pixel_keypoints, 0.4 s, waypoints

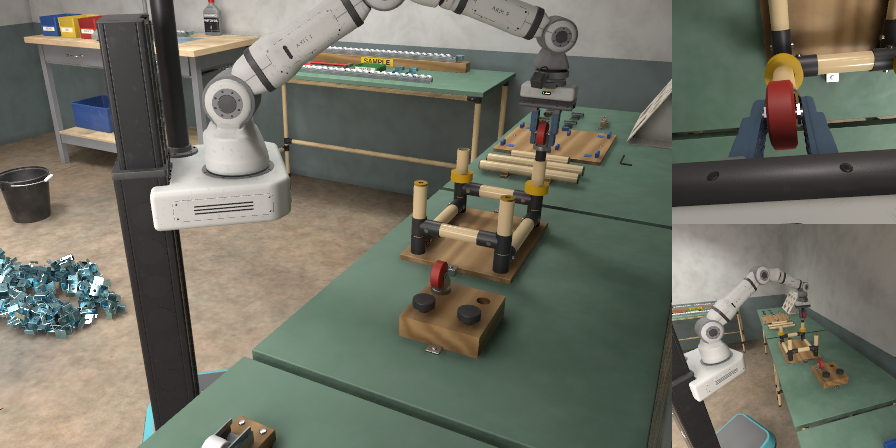R 458 -188 1387, 1 91 41, -87 -20 46, 29. Base. Camera 614, -2 -91 -40

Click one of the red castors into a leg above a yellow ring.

R711297502712379504695376501 B500500499
